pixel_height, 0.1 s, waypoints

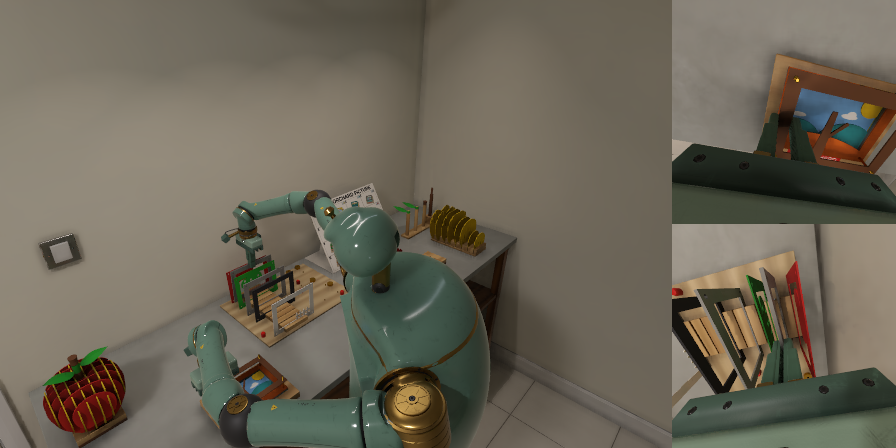R -338 796 1312, -1 100 0, -70 -1 71, 2. L -328 882 766, 0 100 1, 72 -1 69, 17. Base. Camera 952, -1 44 90, 100 2 0

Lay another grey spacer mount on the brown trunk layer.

R249249215500500499498 L220403052500500501483 B500500500
